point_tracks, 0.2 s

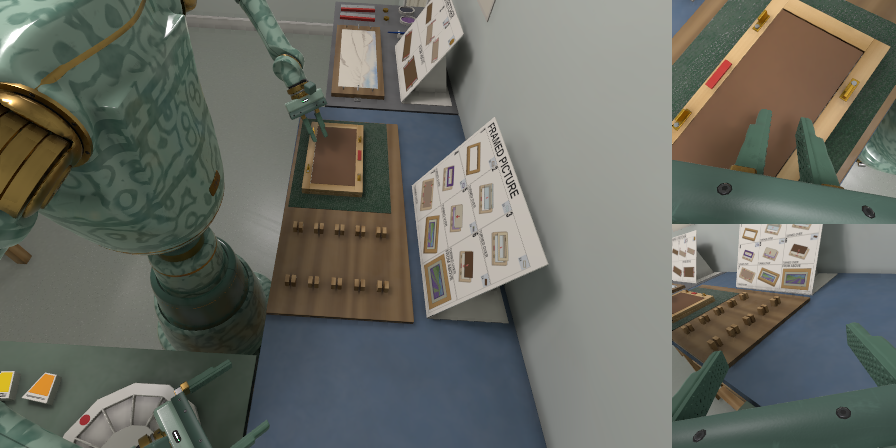R -156 287 603, 76 -37 54, 63 63 -45, 110. L -50 -264 1080, 39 85 36, -90 43 -5, 24. Base. Camera 799, 4 -60 -80
0: (168.9, 446.1, 0.538)
1: (222.3, 364.1, 0.632)
2: (262.4, 430.3, 0.573)
10: (301.3, 95.2, 1.037)
11: (311.5, 137.6, 1.079)
12: (324.9, 131.4, 1.081)
base: (0.000, 0.000, 0.000)

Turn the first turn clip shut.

0: (169.2, 446.1, 0.538)
1: (222.4, 364.2, 0.633)
2: (262.6, 430.3, 0.574)
10: (303.8, 95.1, 1.031)
11: (314.6, 137.2, 1.080)
12: (327.1, 130.4, 1.089)
